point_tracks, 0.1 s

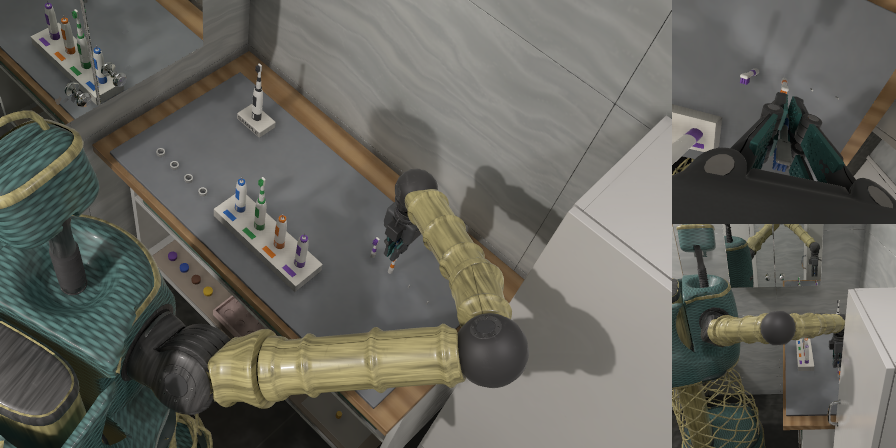R 139 56 1853, -11 55 83, 72 62 -31, 5. Base. Camera 1688, 13 -55 -82
0: (405.2, 218.3, 1.754)
1: (391.5, 243.8, 1.857)
2: (399.5, 250.6, 1.849)
base: (0.000, 0.000, 0.000)

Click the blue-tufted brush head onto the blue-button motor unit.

0: (386.0, 201.4, 1.736)
1: (373.7, 228.8, 1.839)
2: (380.1, 234.3, 1.833)
